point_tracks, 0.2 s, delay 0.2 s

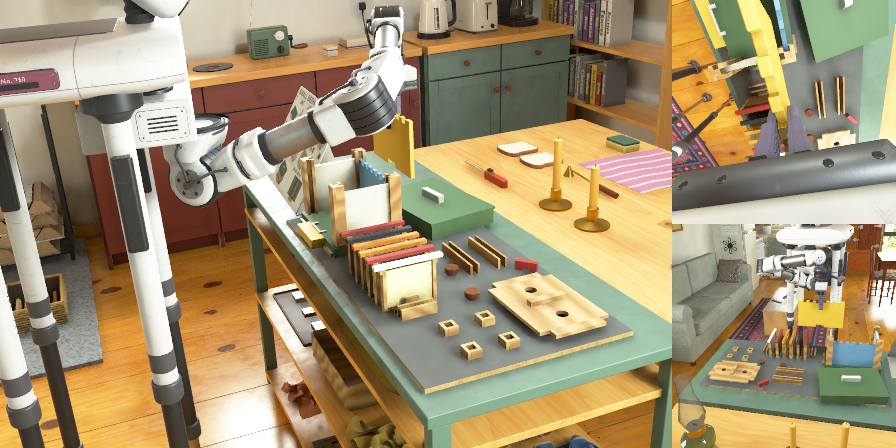R 126 -230 1737, 7 92 40, 94 -19 29, 10. Base. Camera 807, -7 -92 -39
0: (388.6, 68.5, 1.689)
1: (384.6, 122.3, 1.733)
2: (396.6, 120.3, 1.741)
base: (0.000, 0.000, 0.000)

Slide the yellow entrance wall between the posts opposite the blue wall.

0: (349.5, 60.7, 1.737)
1: (348.2, 113.0, 1.782)
2: (356.4, 111.7, 1.788)
